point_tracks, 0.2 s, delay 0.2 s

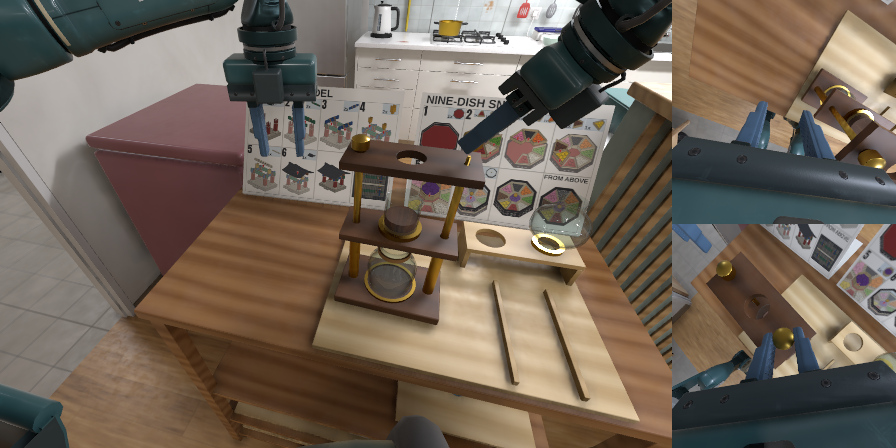R 175 -107 371, -40 36 84, 72 -45 53, 24. L -81 -116 452, 0 77 64, 100 0 0, 42. Base. Camera 493, 0 -77 -64
0: (582.8, 55.5, 0.270)
1: (467.9, 142.0, 0.359)
2: (484.8, 131.4, 0.383)
10: (269.9, 56.0, 0.375)
11: (301.8, 145.8, 0.452)
12: (260.3, 145.7, 0.452)
base: (0.000, 0.000, 0.000)

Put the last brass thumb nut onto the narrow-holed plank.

0: (576.4, 73.4, 0.279)
1: (470.5, 150.4, 0.374)
2: (478.4, 145.1, 0.386)
10: (269.8, 55.9, 0.375)
11: (301.7, 145.7, 0.452)
12: (260.2, 145.7, 0.452)
